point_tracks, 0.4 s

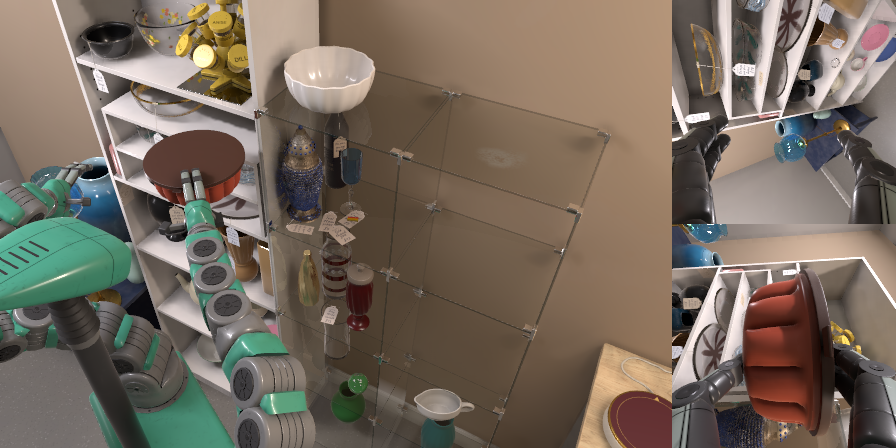R -313 -76 1260, -29 -64 71, 0 -74 -67, 69, tips 0 -45 145, 12 41 147, -12 41 146. L -590 -63 1331, 8 -13 99, -6 99 13, 120, tips 0 69 146, 12 -68 146, -12 -68 147. Camera 1398, 0 -74 -68
0: (199.9, 223.4, 1.175)
1: (196.3, 203.9, 1.289)
2: (189.6, 172.4, 1.230)
3: (0.000, -0.045, 0.145)
4: (0.012, 0.041, 0.147)
5: (-0.012, 0.041, 0.146)
10: (52.0, 200.3, 1.212)
11: (81.4, 225.5, 1.340)
12: (81.6, 165.6, 1.321)
13: (0.000, 0.069, 0.146)
14: (0.012, -0.068, 0.146)
15: (-0.012, -0.068, 0.147)

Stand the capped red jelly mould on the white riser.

0: (181.9, 204.9, 1.216)
1: (183.7, 184.2, 1.328)
2: (178.0, 158.3, 1.278)
3: (0.000, -0.012, 0.138)
4: (0.012, 0.015, 0.142)
5: (-0.012, 0.014, 0.141)
10: (51.9, 200.3, 1.212)
11: (81.3, 225.5, 1.340)
12: (81.6, 165.6, 1.321)
13: (0.000, 0.070, 0.145)
14: (0.012, -0.068, 0.147)
